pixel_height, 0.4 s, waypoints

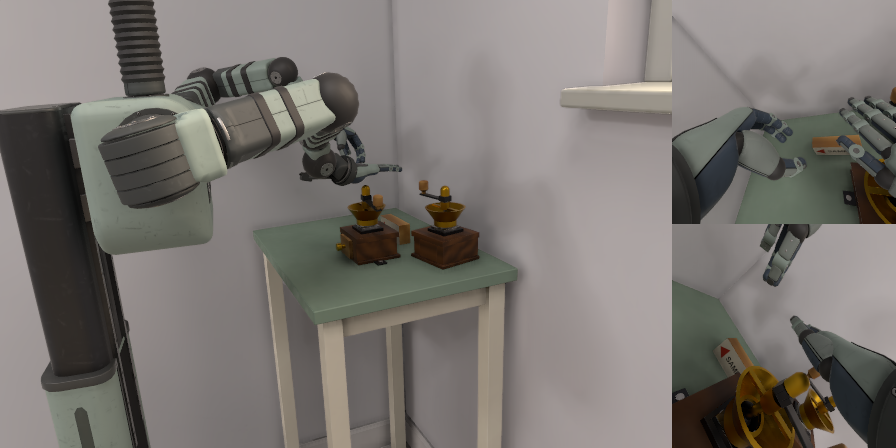R 68 295 1218, 34 89 31, 66 -46 60, 25, tips 46 88 62, 23 120 81, 4 130 84, -15 122 82. L 31 226 1316, 30 93 -22, -59 0 -81, 34, tips 13 -16 104, 20 -62 106, 5 -63 106, -8 -34 55. Base. Camera 429, -2 28 96, 100 7 0

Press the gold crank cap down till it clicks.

R372197130500500500499t500500500i500500500m500498502r499500500 L354160203500500500501t500500500i500500500m500499500r500500500 B500500500
